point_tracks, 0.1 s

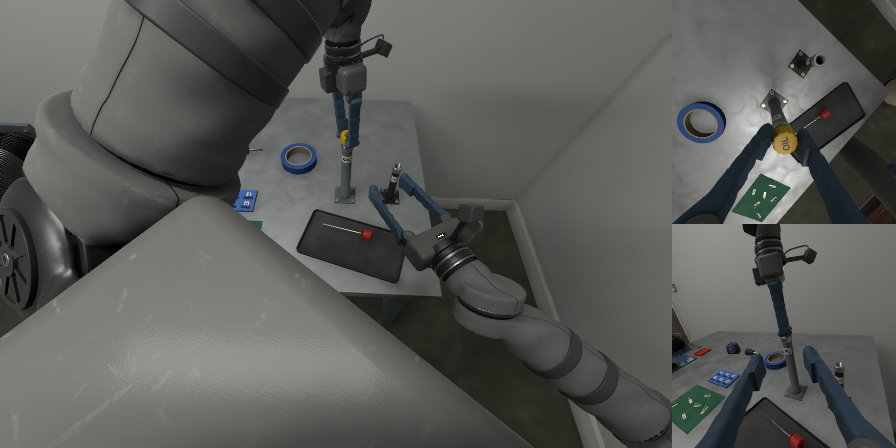R 104 -66 529, -44 -71 55, 90 -37 24, 52. L 26 -199 626, 8 61 79, 40 71 -59, 30. Camera 651, 0 -52 -85
0: (428.9, 234.4, 0.463)
1: (373.3, 194.9, 0.520)
2: (405.4, 182.0, 0.537)
10: (343.8, 81.2, 0.532)
11: (351.3, 140.9, 0.612)
12: (342.0, 129.3, 0.641)

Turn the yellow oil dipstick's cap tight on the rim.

0: (428.8, 234.4, 0.463)
1: (373.2, 194.9, 0.520)
2: (405.3, 182.0, 0.537)
10: (343.5, 81.0, 0.532)
11: (345.8, 137.5, 0.620)
12: (347.2, 132.2, 0.632)
